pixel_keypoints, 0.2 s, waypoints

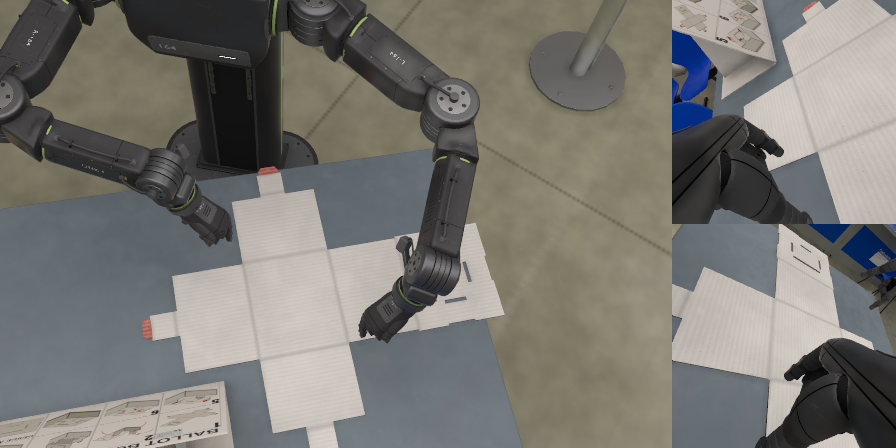R -238 10 1529, -24 38 89, 92 37 9, 52, tips 13 -5 104, 13 82 106, 5 36 63, -8 34 56, -18 33 50. L 84 175 1469, 10 35 93, 86 -51 10, 50, tips 13 4 105, 13 -81 106, 5 -36 63, -8 -34 56, -18 -33 50. Base. Camera 1489, 6 -44 -90

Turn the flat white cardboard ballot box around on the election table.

R380475512357503512389522511t500506501i500494501m500500499r500500499l501500499 L541623513560635512530663512t500495501i500506501m500500499r500500499l501500499 B500500500
